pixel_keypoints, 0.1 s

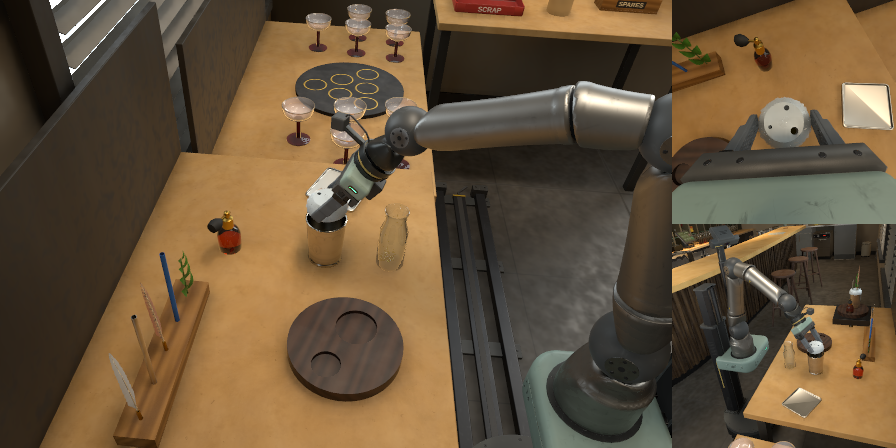R -16 -42 1018, -58 46 67, 33 -62 71, 74. Base. Camera 1653, 4 -74 -67

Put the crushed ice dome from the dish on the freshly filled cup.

R531419506481492508498449504 B500500500
